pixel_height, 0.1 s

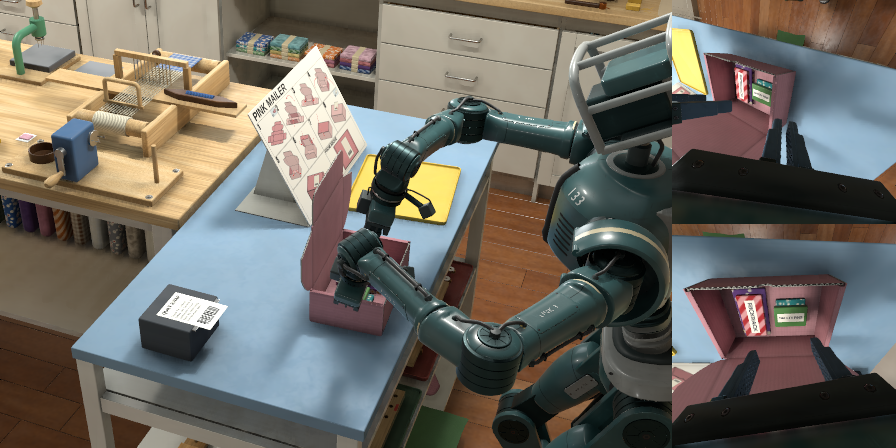R 86 1048 1499, -27 96 7, -10 5 -99, 72. L 60 1052 1342, -1 85 53, -33 50 -80, 8. Base. Camera 1199, 1 56 83, 100 -3 0

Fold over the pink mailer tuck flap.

R370215201510467498496 L353293145501500500501 B500500500
